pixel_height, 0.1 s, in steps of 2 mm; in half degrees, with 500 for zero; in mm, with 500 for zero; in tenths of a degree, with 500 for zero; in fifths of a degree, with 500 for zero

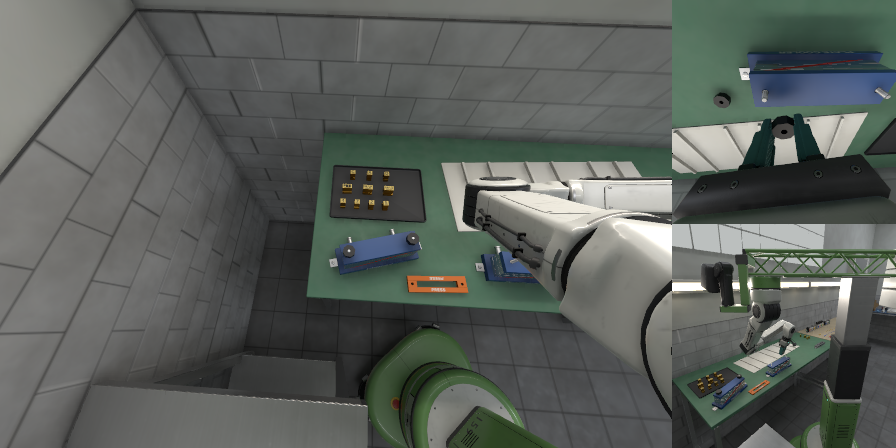R 597 517 164, -4 96 29, -99 0 -12, 29. Base. Head -37 66. Camera 1490, 0 91 41, 100 0 0

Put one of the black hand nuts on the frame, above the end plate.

R596254487500499500491 B500500500
